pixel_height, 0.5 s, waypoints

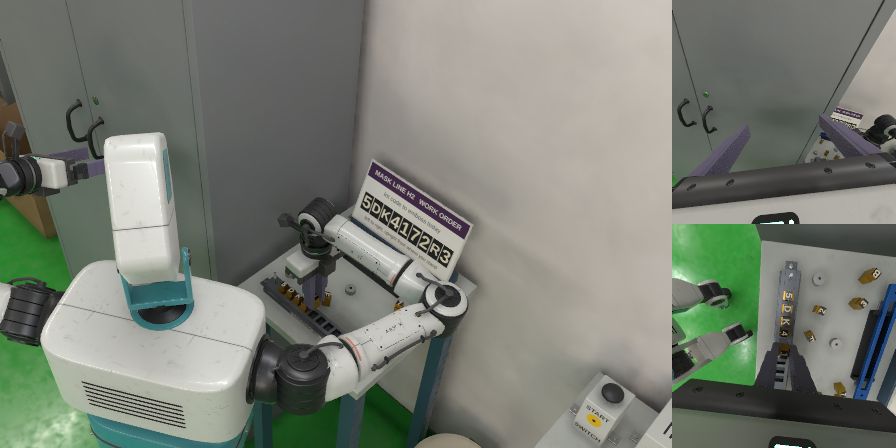R 18 1320 1049, 1 100 0, 73 -1 69, 19. L -405 1001 1134, 57 37 73, 82 -34 -47, 128. Base. Camera 1405, 4 72 70, 100 -5 0

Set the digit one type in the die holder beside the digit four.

R312304061500496501481 L104156404 B500500500
